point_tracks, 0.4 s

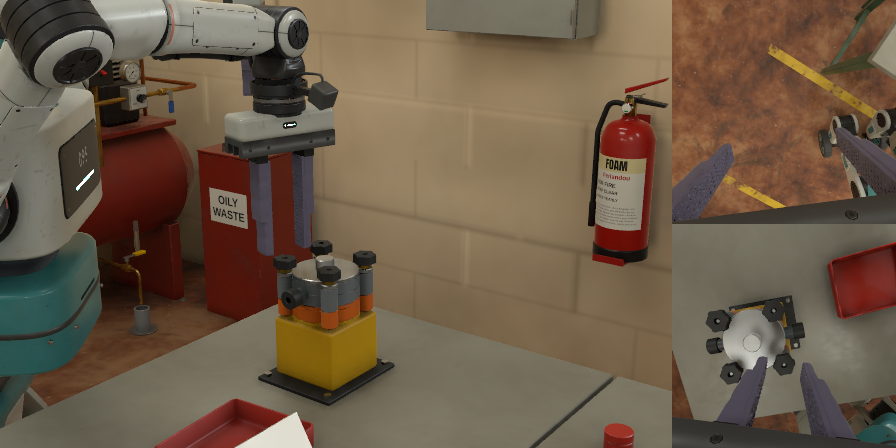R -65 21 1224, 2 95 30, -85 17 -50, 42. L -149 -254 1746, 2 95 30, 1 30 -95, 128. Camera 572, -2 -95 -30
0: (279.9, 146.2, 1.189)
1: (304.6, 235.1, 1.240)
2: (261.5, 244.1, 1.209)
10: (249.0, 13.1, 1.710)
11: (248.9, 88.1, 1.675)
12: (254.7, 75.0, 1.817)

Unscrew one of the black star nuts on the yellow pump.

0: (280.3, 165.8, 1.196)
1: (306.7, 254.8, 1.242)
2: (259.8, 261.3, 1.221)
10: (249.1, 13.0, 1.710)
11: (248.9, 88.0, 1.675)
12: (254.7, 74.9, 1.817)
